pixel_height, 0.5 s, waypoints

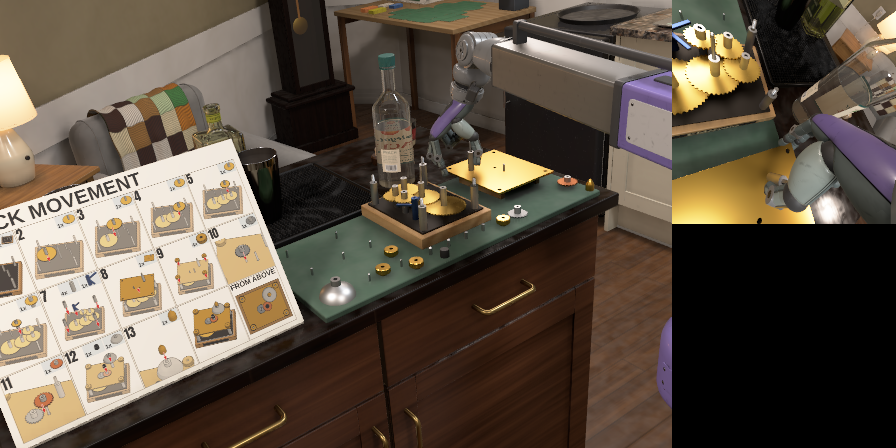R 190 546 1296, 31 94 -10, -88 33 33, 56, tips 15 16 122, 25 83 123, 5 90 123, -8 29 64, -17 31 57. Base. Camera 599, -5 45 89, 99 12 0

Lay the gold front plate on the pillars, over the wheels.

R441139121499496498485t502525494i496483499m501478496r500500499l500500500
